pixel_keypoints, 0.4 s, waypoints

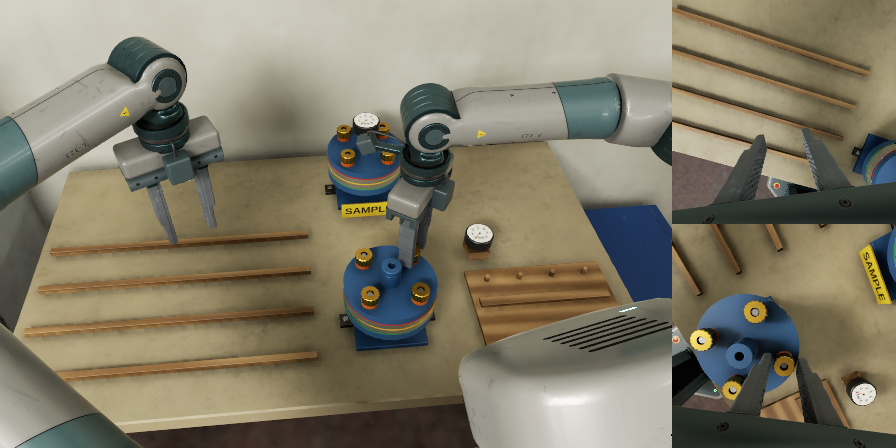R 123 42 930, 1 69 73, 51 -63 59, 35. L -217 3 861, 1 69 73, 86 -37 34, 50. Camera 1688, -1 -69 -73

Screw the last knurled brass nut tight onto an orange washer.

R582457500574549505576526494 L337410500378487501331515500
